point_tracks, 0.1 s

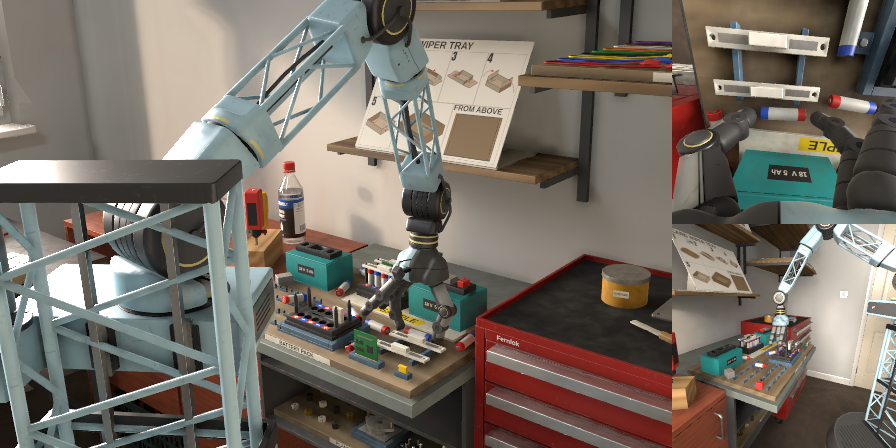R 176 217 1672, -4 97 23, -75 -18 64, 74, tips 0 -50 176, 30 122 159, 0 47 178, -30 122 159. Base. Camera 1633, -4 -95 -31
0: (420.8, 270.9, 1.645)
1: (435.7, 330.7, 1.642)
2: (399.7, 319.1, 1.702)
3: (0.000, -0.050, 0.176)
4: (0.030, 0.122, 0.159)
5: (0.000, 0.047, 0.178)
6: (-0.030, 0.122, 0.159)
base: (0.000, 0.000, 0.000)

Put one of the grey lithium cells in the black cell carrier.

0: (421.0, 273.7, 1.646)
1: (434.1, 332.8, 1.646)
2: (401.8, 322.4, 1.701)
3: (0.000, -0.045, 0.176)
4: (0.030, 0.125, 0.156)
5: (0.000, 0.043, 0.178)
6: (-0.030, 0.125, 0.156)
